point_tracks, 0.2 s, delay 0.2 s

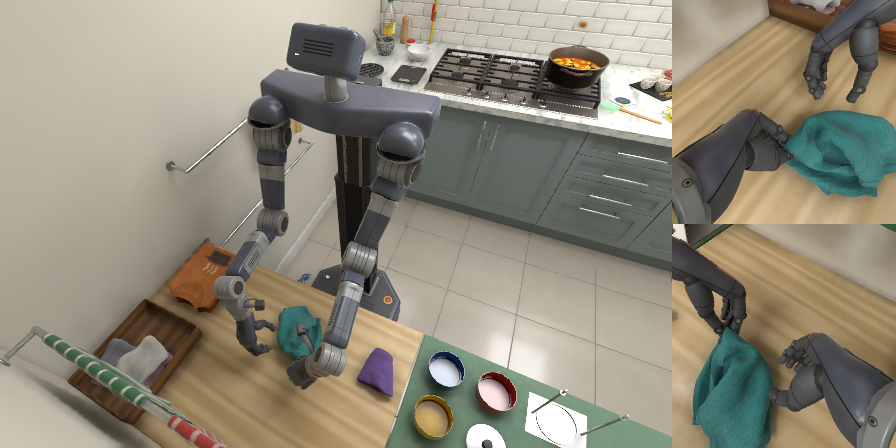R -213 366 1087, 52 38 77, -23 92 -30, 42, tips 15 19 125, 21 75 126, 4 75 125, -13 76 122, -27 78 109. L -100 426 1050, 7 16 99, 81 -59 3, 0, tips 15 -41 125, 26 -53 126, 3 -51 126, -13 -47 121, -28 -49 109. Base. Camera 1899, -6 -66 -75
0: (241.4, 332.1, 0.995)
1: (271.4, 327.3, 1.097)
2: (265.8, 347.1, 1.078)
3: (0.015, 0.019, 0.125)
4: (0.021, 0.075, 0.126)
5: (0.004, 0.075, 0.125)
6: (-0.013, 0.076, 0.122)
7: (-0.027, 0.078, 0.109)
10: (295.4, 371.1, 0.932)
11: (305.2, 358.5, 1.050)
12: (300.0, 362.4, 1.050)
13: (0.015, -0.041, 0.125)
14: (0.026, -0.053, 0.126)
15: (0.003, -0.051, 0.126)
16: (-0.013, -0.047, 0.121)
17: (-0.028, -0.049, 0.109)
base: (0.000, 0.000, 0.000)

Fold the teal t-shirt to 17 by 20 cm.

0: (244.9, 335.0, 1.001)
1: (274.7, 330.0, 1.102)
2: (269.3, 349.8, 1.083)
10: (295.4, 371.0, 0.932)
11: (305.2, 358.4, 1.051)
12: (300.0, 362.3, 1.050)
13: (0.018, -0.073, 0.110)
14: (0.020, -0.037, 0.119)
15: (0.005, -0.041, 0.121)
17: (-0.028, -0.050, 0.109)
